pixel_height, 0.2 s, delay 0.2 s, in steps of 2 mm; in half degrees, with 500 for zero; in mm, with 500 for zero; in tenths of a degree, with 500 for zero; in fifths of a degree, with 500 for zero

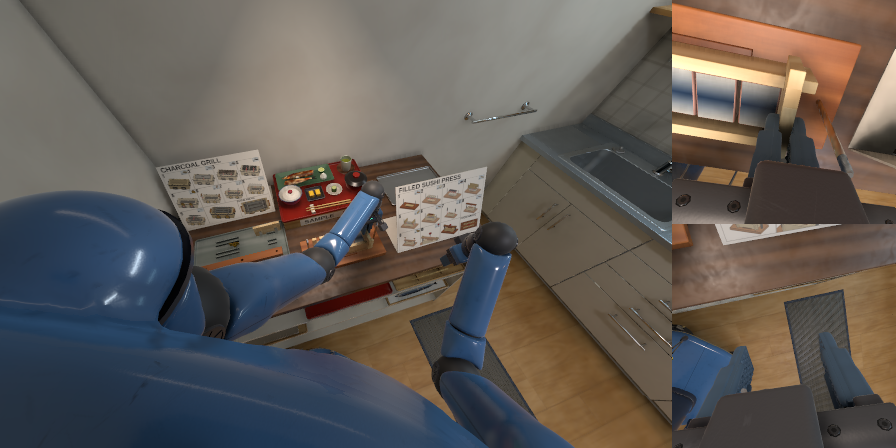R 376 633 328, 10 95 28, 95 -18 26, 64. L 121 762 523, 0 100 0, 95 0 30, 11. Base. Head 24 54. Camera 1703, 0 81 59, 100 0 0

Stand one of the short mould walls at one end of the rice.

R454257535500500500500 L364230467500500500489 B500500500
